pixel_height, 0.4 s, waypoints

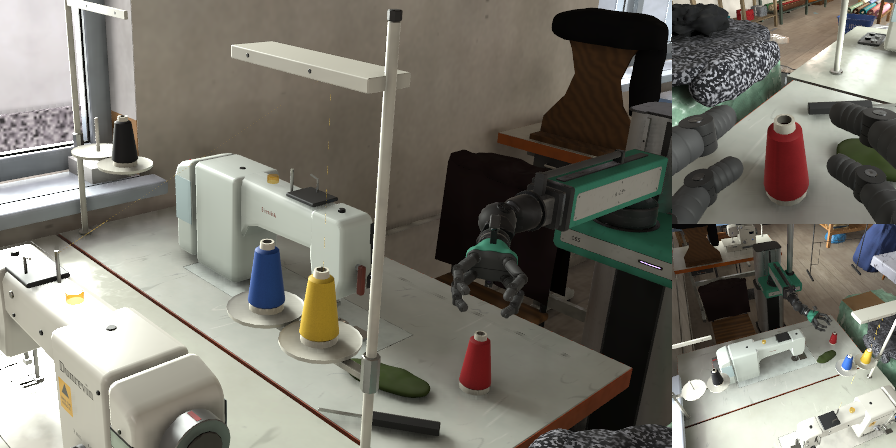R 281 602 1209, -23 22 -95, -97 0 24, 55, tips 18 -36 147, 18 35 147, -18 36 147, -18 -35 146. Camera 735, 2 37 93, 100 -4 0

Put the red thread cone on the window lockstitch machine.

R481326080498500500501t500500500i500500500m500500500r500500500
